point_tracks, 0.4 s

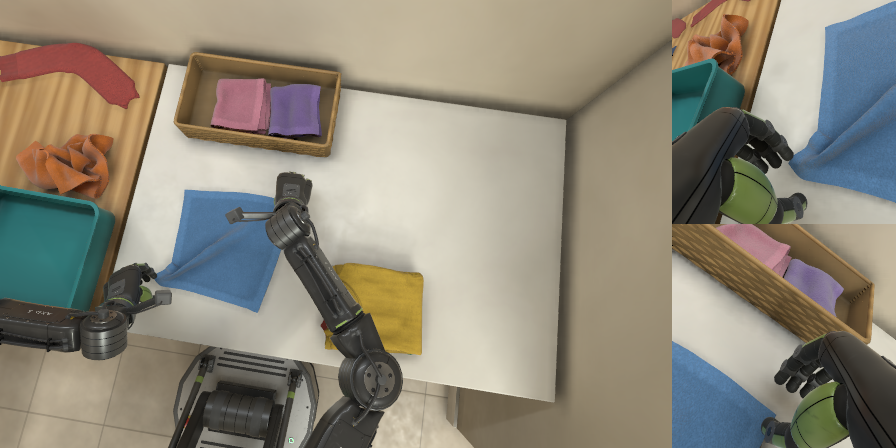R -119 -60 877, -13 18 97, 7 -98 19, 34, tips 15 22 124, 21 72 126, 4 71 125, -13 72 121, -28 73 109. L -413 141 835, 6 26 96, 46 85 -26, 34, tips 15 -22 124, 21 -71 125, 4 -72 126, -12 -72 121, -28 -73 109. Base. Camera 897, 0 -19 -98
0: (284.6, 182.9, 0.760)
1: (283.7, 208.7, 0.872)
2: (285.9, 186.6, 0.882)
3: (0.015, 0.022, 0.124)
4: (0.021, 0.072, 0.126)
5: (0.004, 0.071, 0.125)
6: (-0.013, 0.072, 0.121)
7: (-0.028, 0.073, 0.109)
10: (119.9, 279.3, 0.720)
11: (156.6, 296.1, 0.828)
12: (148.6, 274.7, 0.842)
13: (0.015, -0.022, 0.124)
14: (0.021, -0.071, 0.125)
15: (0.004, -0.072, 0.126)
16: (-0.012, -0.072, 0.121)
17: (-0.028, -0.073, 0.109)
base: (0.000, 0.000, 0.000)

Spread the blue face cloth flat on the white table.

0: (284.6, 183.0, 0.760)
1: (283.6, 208.7, 0.872)
2: (285.9, 186.6, 0.882)
6: (-0.013, 0.071, 0.122)
7: (-0.028, 0.074, 0.109)
10: (109.9, 267.2, 0.685)
11: (148.2, 286.4, 0.794)
12: (144.0, 262.7, 0.808)
15: (0.004, -0.073, 0.125)
